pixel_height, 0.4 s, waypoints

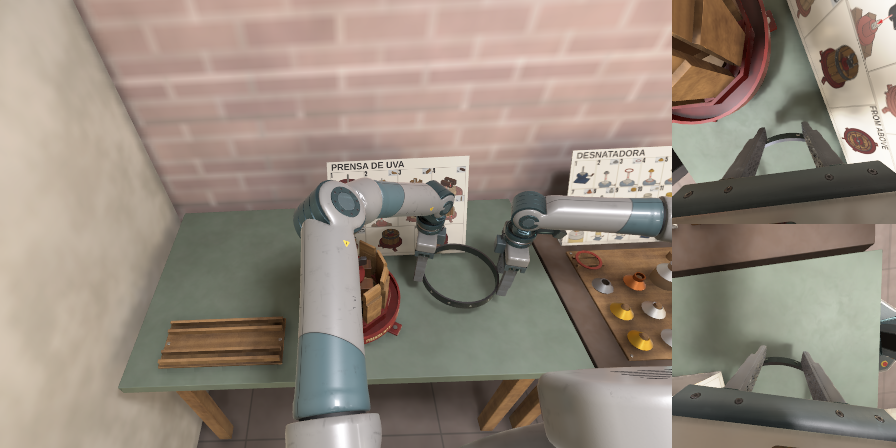R 409 853 602, 2 100 -1, -26 0 -97, 65. L 197 853 656, -3 100 1, 25 0 97, 65. Base. Camera 925, -3 71 70, 100 5 0

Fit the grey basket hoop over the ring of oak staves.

R505249200500499503499 L424237198500499497499 B500500500
